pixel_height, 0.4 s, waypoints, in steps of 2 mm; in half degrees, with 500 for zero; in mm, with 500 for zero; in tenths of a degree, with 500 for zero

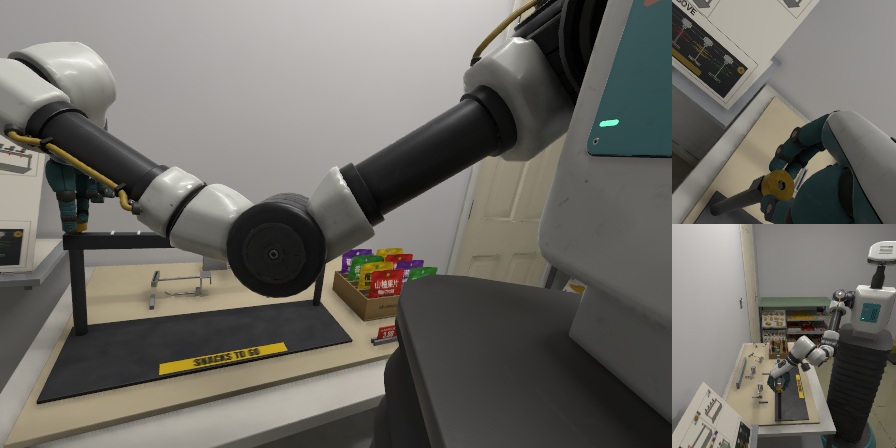R -382 166 458, 0 100 -1, -54 0 84, 20, tips 17 30 124, 24 64 125, 7 67 125, -10 42 56, -22 41 51. Base. Camera 1230, 3 24 97, 99 -14 0

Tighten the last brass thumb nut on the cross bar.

R076220532500588499486t499508498i499497499m500496499r500501499l501500500 B500500500
